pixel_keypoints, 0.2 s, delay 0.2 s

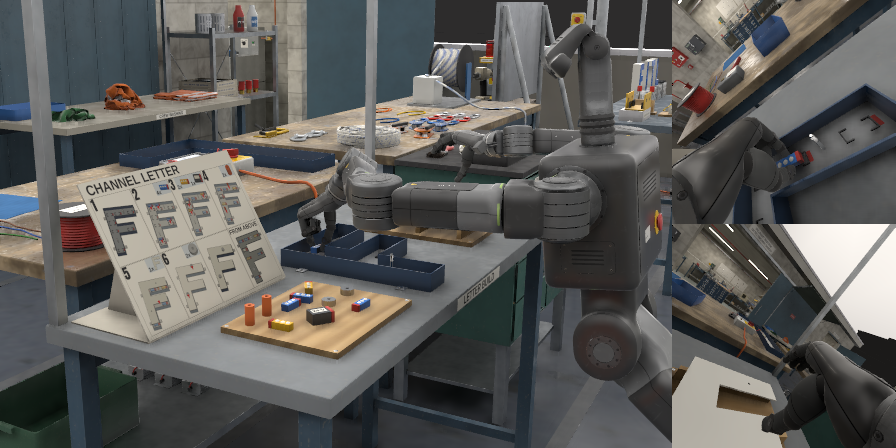R 287 -155 2190, -43 62 66, -50 -77 39, 86, tips 15 -4 124, 21 98 125, 4 97 125, -12 98 122, -28 98 106. L -42 48 1972, 0 96 28, 90 12 -42, 3, tips 15 -34 124, 16 -59 125, 7 -45 63, -10 -43 56, -22 -42 51. Base. Camera 566, 1 -97 -25

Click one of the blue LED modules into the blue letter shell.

R634361500622434499597384501t500500500i500500500m500500500r500500500l500500500 L481461500484536501478535499t502484495i502515495m500500500r500500500l500500500
